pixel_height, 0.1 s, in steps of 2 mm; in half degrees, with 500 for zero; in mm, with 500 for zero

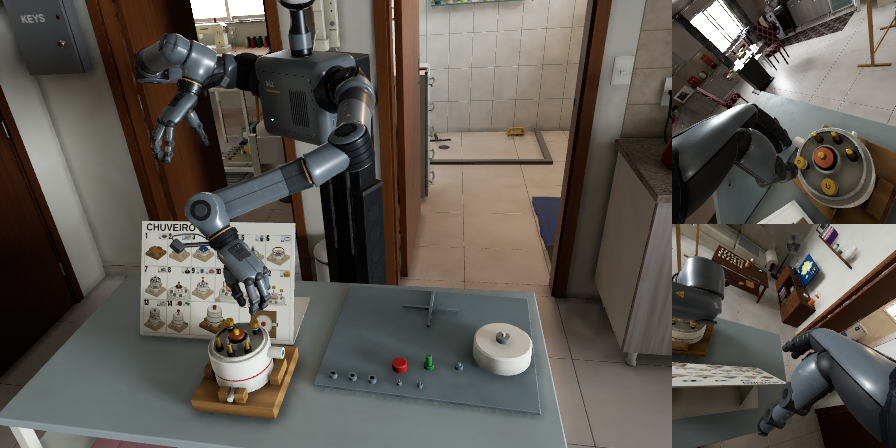R -411 426 1218, 0 100 0, -67 0 -74, 96, tips 17 -13 122, 29 106 123, 6 107 125, -18 107 121. L -244 669 894, 0 100 0, -79 0 61, 25, tips 17 -24 124, 25 -65 125, 6 -66 125, -13 -40 67. Camera 1717, -4 48 88, 100 8 0

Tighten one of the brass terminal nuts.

R185149645500500500500 L249310515500497500496t500497500i500501500m500501500r500500501
